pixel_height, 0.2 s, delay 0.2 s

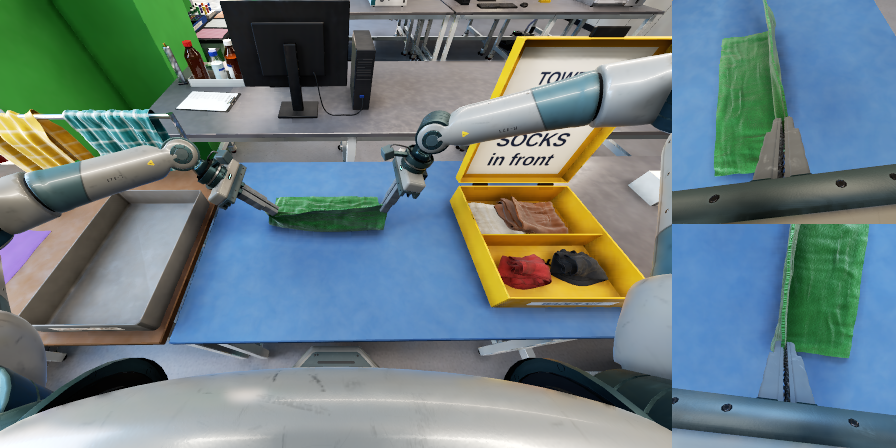R 149 527 439, -24 97 1, 1 0 100, 3. L -189 523 424, 64 77 0, 0 0 -100, 3. Base. Head 0 54. Camera 656, 0 82 58, 100 0 0

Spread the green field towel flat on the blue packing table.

R383227085500500500497 L273231088500500500499 B500500500
